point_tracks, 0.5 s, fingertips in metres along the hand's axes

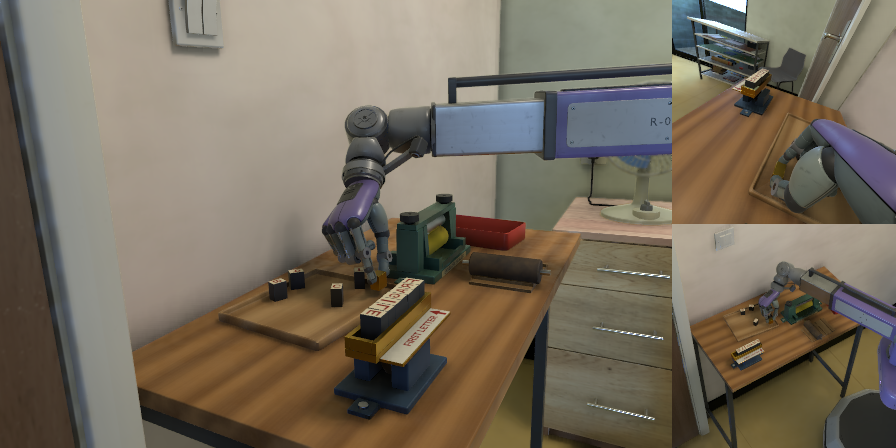R 57 66 754, 32 95 1, -61 21 -76, 1, tips 15 33 121, 16 65 123, 7 32 79, -8 29 72, -16 30 62. Base. Camera 285, -4 -97 -24
0: (348.6, 189.3, 0.753)
1: (379.9, 268.2, 0.761)
2: (371.8, 272.4, 0.746)
3 thumb: (0.015, 0.033, 0.121)
4 index: (0.016, 0.065, 0.123)
5 middle: (0.007, 0.032, 0.079)
6 ring: (-0.008, 0.029, 0.072)
7 little: (-0.016, 0.030, 0.062)
base: (0.000, 0.000, 0.000)

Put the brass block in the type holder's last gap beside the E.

0: (345.8, 130.5, 0.686)
1: (377.8, 219.1, 0.687)
2: (365.6, 222.3, 0.676)
3 thumb: (0.016, 0.042, 0.118)
4 index: (0.017, 0.054, 0.120)
5 middle: (0.007, 0.032, 0.073)
6 ring: (-0.008, 0.028, 0.066)
7 little: (-0.016, 0.031, 0.058)
